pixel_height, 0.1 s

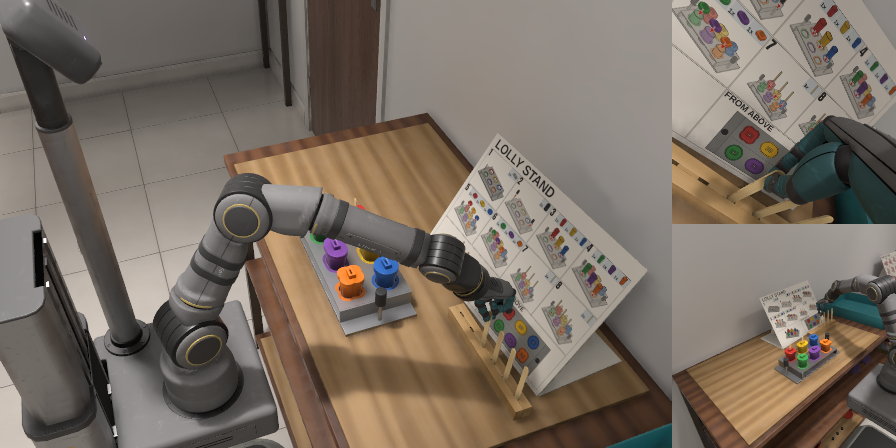R 273 921 771, 5 100 1, 98 -5 21, 0, tips 13 32 105, 14 42 105, 5 36 59. Base. Camera 1046, 0 67 74, 100 0 0

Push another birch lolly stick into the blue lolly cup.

R487292175500500500500t501507498i501494498m500500499 B500500500
